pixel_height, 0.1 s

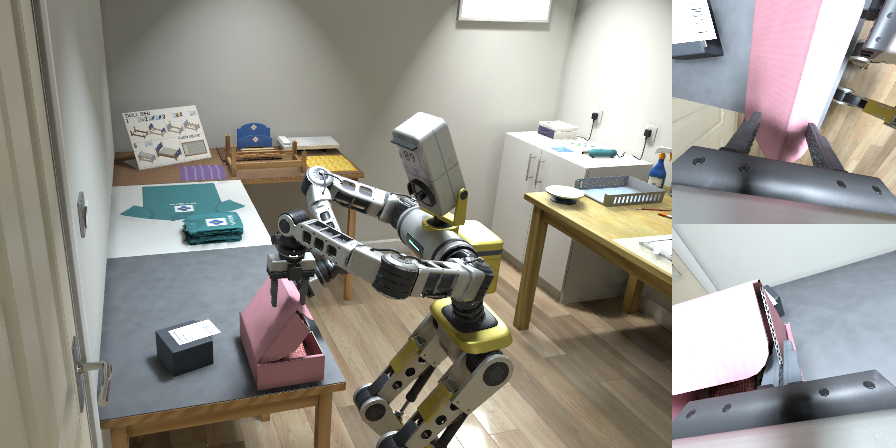R -128 833 1504, -87 43 -26, -28 2 96, 2. L -87 757 1345, -5 100 -1, 95 5 30, 62. Base. Camera 955, 2 38 93, 100 -4 0

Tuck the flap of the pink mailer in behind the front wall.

R276295122501501498498 L286303187499500506484 B500500500
